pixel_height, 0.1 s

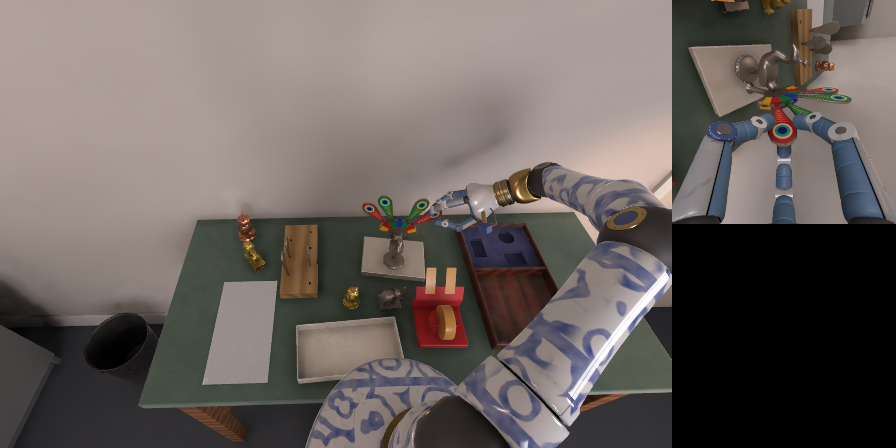R 258 635 570, -78 61 16, -42 -69 59, 24, tips 0 -20 147, 17 10 147, -17 10 146. Base. Head -2 50. Camera 826, 0 76 64, 100 0 0

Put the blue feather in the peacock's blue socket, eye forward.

R445208212500500500499t500500500i500500500m500500501 B500500500
